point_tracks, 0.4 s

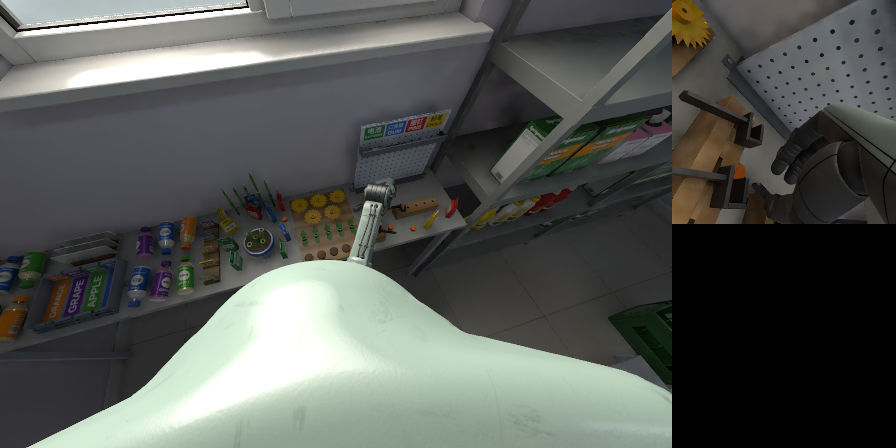R 221 -91 950, 47 44 76, 0 -86 50, 23, tips 20 35 149, 30 77 150, 8 77 150, -13 48 79. Base. Camera 1679, 0 -50 -87
0: (377.9, 185.5, 0.859)
1: (387.6, 205.8, 0.940)
2: (386.4, 197.5, 0.961)
3: (0.020, 0.035, 0.149)
4: (0.030, 0.077, 0.150)
5: (0.008, 0.077, 0.150)
6: (-0.013, 0.048, 0.079)
base: (0.000, 0.000, 0.000)

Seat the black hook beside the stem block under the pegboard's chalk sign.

0: (380.2, 189.4, 0.881)
1: (389.5, 209.1, 0.961)
2: (388.4, 200.8, 0.983)
4: (0.030, 0.078, 0.150)
5: (0.008, 0.078, 0.150)
6: (-0.013, 0.048, 0.080)
